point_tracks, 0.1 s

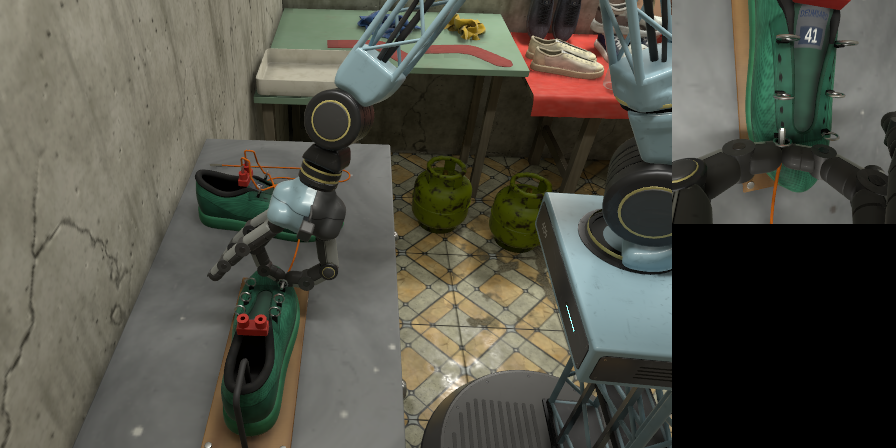R -86 90 851, -33 86 39, -94 -32 -9, 0, tips 0 -14 157, 30 100 175, 0 7 159, -30 96 176. Camera 701, 1 -76 -65
0: (304.4, 214.5, 0.805)
1: (287.2, 281.9, 0.852)
2: (275.2, 277.9, 0.850)
3: (0.000, -0.014, 0.157)
4: (0.030, 0.100, 0.175)
5: (0.000, 0.007, 0.159)
6: (-0.030, 0.096, 0.176)

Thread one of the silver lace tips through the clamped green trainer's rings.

0: (303.9, 214.4, 0.807)
1: (286.4, 282.9, 0.850)
2: (274.4, 278.9, 0.849)
3: (0.000, -0.010, 0.155)
5: (0.000, 0.001, 0.155)
6: (-0.030, 0.095, 0.176)
